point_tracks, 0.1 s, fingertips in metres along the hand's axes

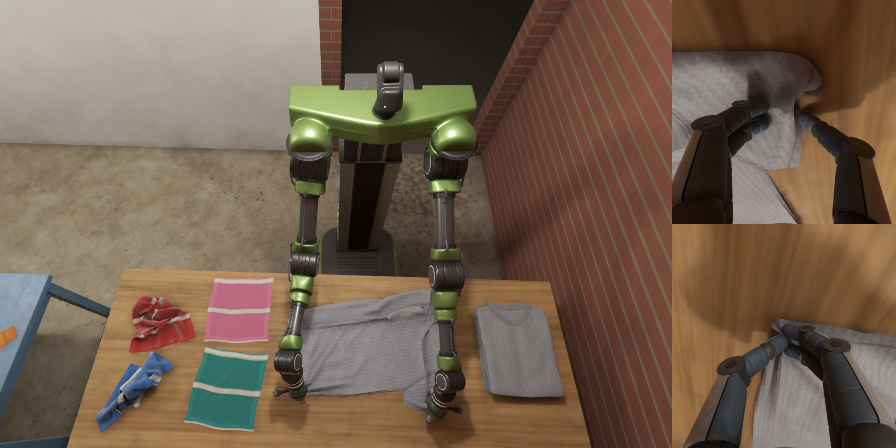R -135 630 1340, 0 52 85, -35 -80 49, 0, tips 0 -4 145, 12 6 147, -12 6 145. L 351 682 1332, 0 49 87, -35 82 -46, 32, tips 0 25 145, 12 -24 146, -12 -24 146. Base. Camera 2293, 0 -46 -89
0: (296.3, 386.0, 1.238)
1: (300.0, 392.9, 1.335)
2: (298.4, 387.5, 1.345)
3 thumb: (0.000, -0.004, 0.145)
4 index: (0.012, 0.006, 0.147)
5 middle: (-0.012, 0.006, 0.145)
10: (436.5, 403.4, 1.228)
11: (427.0, 412.3, 1.321)
12: (430.2, 397.6, 1.344)
13 thumb: (0.000, 0.025, 0.145)
14 index: (0.012, -0.024, 0.146)
15 middle: (-0.012, -0.024, 0.146)
base: (0.000, 0.000, 0.000)

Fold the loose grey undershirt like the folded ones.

0: (296.3, 386.3, 1.238)
1: (300.0, 393.2, 1.335)
2: (298.4, 387.7, 1.345)
3 thumb: (0.000, 0.021, 0.129)
4 index: (0.012, -0.017, 0.135)
5 middle: (-0.012, -0.010, 0.137)
10: (435.8, 402.3, 1.235)
11: (426.4, 410.4, 1.329)
12: (429.1, 397.6, 1.350)
13 thumb: (0.000, 0.021, 0.145)
14 index: (0.012, -0.021, 0.147)
15 middle: (-0.012, -0.021, 0.147)
